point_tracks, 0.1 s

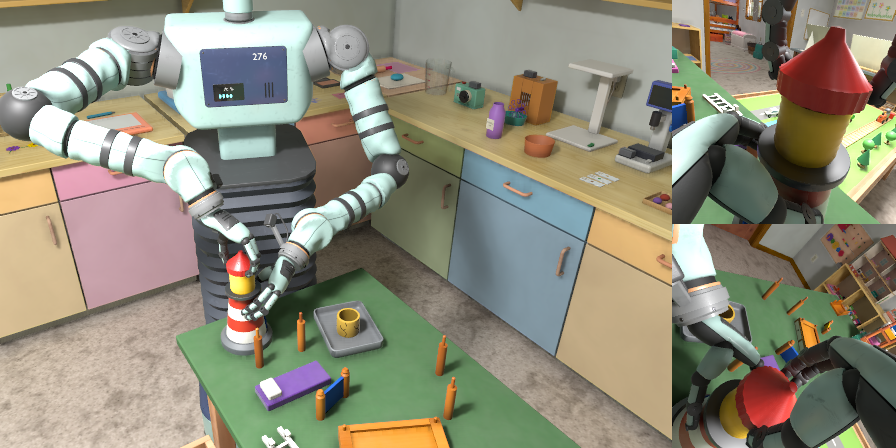R -182 77 1056, -2 87 50, 87 26 -42, 48, tips 13 9 105, 17 71 105, 3 68 105. L -176 152 1104, -80 58 11, -23 -48 85, 55, tips 13 -6 105, 18 -73 105, 4 -75 105. Base. Camera 1512, 1 -87 -49
0: (233.3, 207.6, 0.996)
1: (223.8, 258.6, 1.070)
2: (252.4, 269.2, 1.041)
3: (0.013, 0.009, 0.105)
4: (0.017, 0.071, 0.105)
5: (0.003, 0.068, 0.105)
10: (294.0, 265.4, 1.091)
11: (243.7, 289.4, 1.136)
12: (247.3, 312.2, 1.072)
13: (0.013, -0.006, 0.105)
14: (0.018, -0.073, 0.105)
15: (0.004, -0.075, 0.105)
base: (0.000, 0.000, 0.000)

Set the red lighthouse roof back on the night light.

0: (232.7, 207.8, 0.999)
1: (230.7, 258.0, 1.076)
2: (244.7, 270.0, 1.042)
3: (0.019, 0.052, 0.090)
4: (0.017, 0.040, 0.098)
5: (0.004, 0.054, 0.102)
10: (294.4, 265.3, 1.092)
11: (244.4, 291.4, 1.131)
12: (247.3, 309.8, 1.080)
13: (0.017, -0.048, 0.093)
14: (0.017, -0.044, 0.100)
15: (0.004, -0.056, 0.102)
